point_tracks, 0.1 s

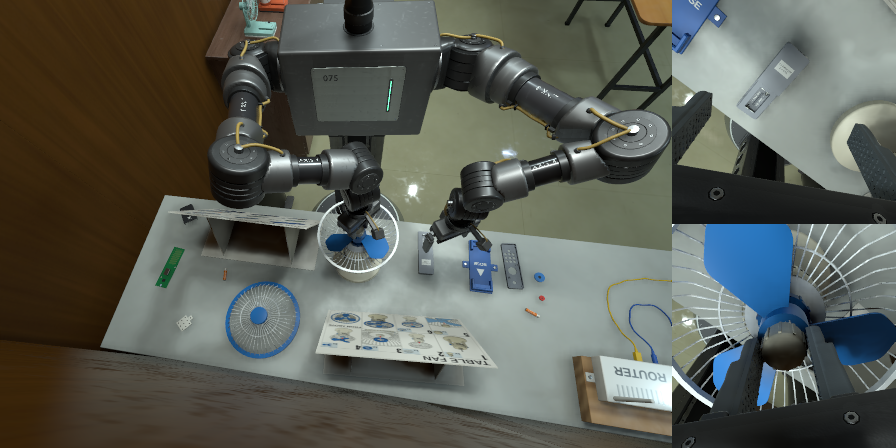R 63 15 915, 5 43 90, -73 64 -26, 36. L 307 46 918, 5 44 90, -93 35 -12, 110. Base. Camera 1095, -5 -43 -90
0: (358.1, 208.4, 0.806)
1: (364.4, 222.1, 0.922)
2: (350.3, 234.9, 0.907)
10: (456.5, 220.3, 0.810)
11: (423.6, 247.7, 0.910)
12: (464.6, 231.2, 0.926)
base: (0.000, 0.000, 0.000)

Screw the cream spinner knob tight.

0: (358.4, 208.3, 0.807)
1: (364.9, 221.7, 0.923)
2: (349.8, 235.4, 0.906)
10: (456.5, 220.4, 0.810)
11: (423.6, 247.7, 0.910)
12: (464.6, 231.2, 0.926)
base: (0.000, 0.000, 0.001)
